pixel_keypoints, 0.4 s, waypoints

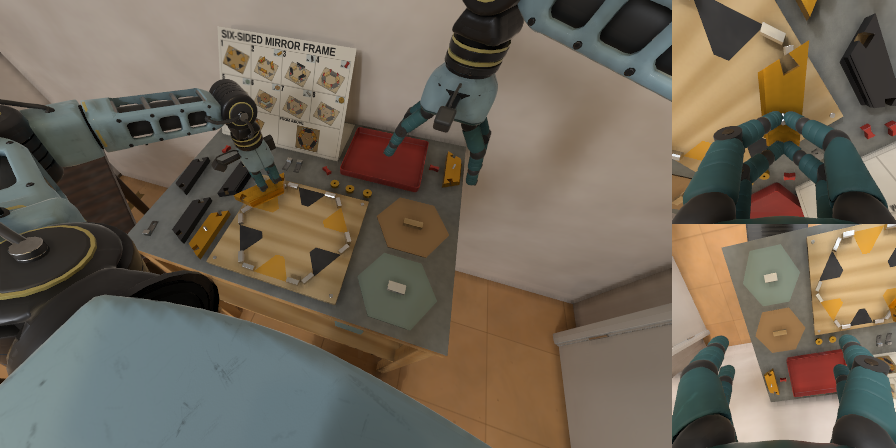R 153 -108 409, 0 54 84, -88 -40 26, 112, tips 19 -66 131, 19 66 131, -19 66 131, -19 -66 131. L -176 -108 664, 5 49 87, -56 -71 43, 0, tips 19 7 130, 19 -9 131, -19 -5 130, -19 5 130. Base. Head 28 57. Camera 590, 0 -54 -84

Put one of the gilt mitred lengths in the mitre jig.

R627281500638417500557377500 L421395523434442519438448520t500487494i500520489m500517490r500483490
